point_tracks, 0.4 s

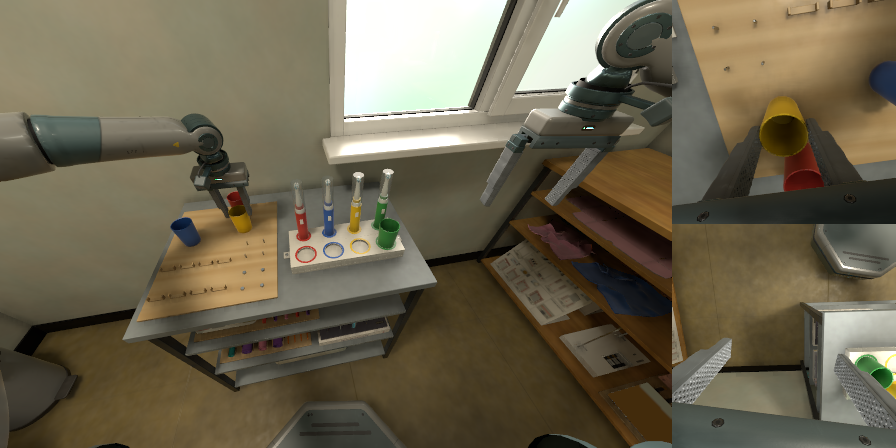R 380 -53 461, 0 72 70, -100 1 -1, 128. L -305 -38 699, -3 61 79, -98 13 -14, 55. Base. Camera 1324, 0 -71 -70
0: (560.8, 140.5, 0.377)
1: (555.5, 196.9, 0.461)
2: (484.1, 197.6, 0.460)
10: (223.3, 181.5, 0.604)
11: (224.5, 212.2, 0.693)
12: (249.7, 209.2, 0.704)
base: (0.000, 0.000, 0.000)

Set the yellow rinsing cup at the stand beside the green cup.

0: (560.8, 140.5, 0.377)
1: (555.4, 196.9, 0.461)
2: (484.1, 197.5, 0.460)
10: (222.0, 177.8, 0.594)
11: (224.1, 209.3, 0.684)
12: (248.2, 206.6, 0.694)
base: (0.000, 0.000, -0.001)
